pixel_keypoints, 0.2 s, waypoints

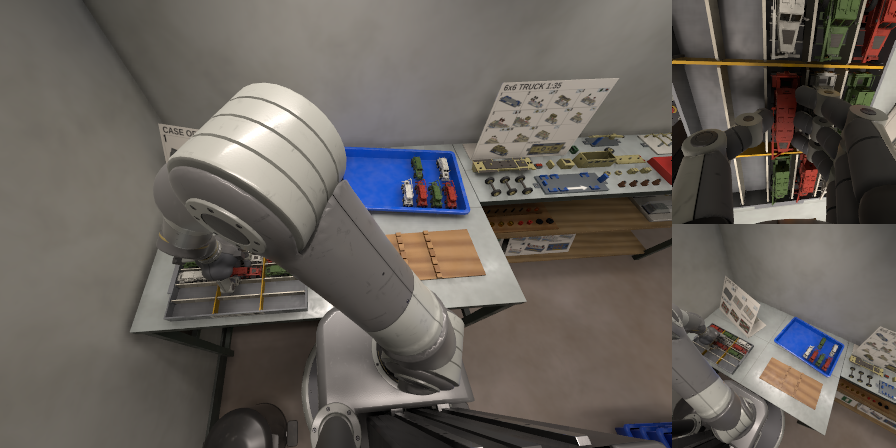R -297 139 753, -1 42 91, -7 -90 42, 21, tips 0 -24 176, 30 20 178, 0 20 178, -30 20 178. Base. Head -5 57. Camera 770, 0 -54 -84

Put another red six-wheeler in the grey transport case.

R384552507400576510400563502t500520492i500489496m500490496r500489496 B500500500
